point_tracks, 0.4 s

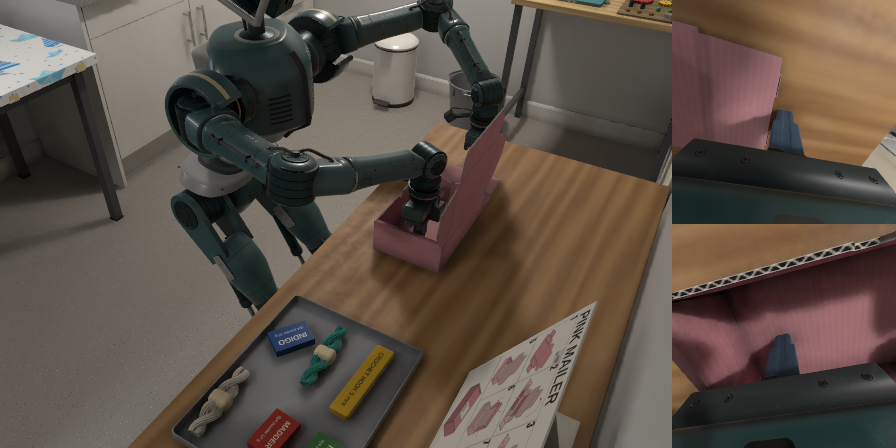R 183 36 1337, 0 78 62, 53 -53 67, 0. L 367 -155 1574, 4 74 67, 52 -59 62, 0. Base. Camera 1682, 0 -78 -63
0: (422.7, 195.1, 1.262)
1: (415.9, 241.8, 1.330)
2: (419.9, 236.8, 1.344)
10: (482.0, 124.1, 1.493)
11: (477.7, 161.3, 1.580)
12: (474.8, 165.4, 1.568)
base: (0.000, 0.000, 0.000)

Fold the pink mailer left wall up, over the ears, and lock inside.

0: (422.4, 198.6, 1.267)
1: (415.5, 244.9, 1.335)
2: (419.5, 239.9, 1.349)
10: (481.8, 125.8, 1.493)
11: (477.5, 162.9, 1.579)
12: (474.6, 167.0, 1.567)
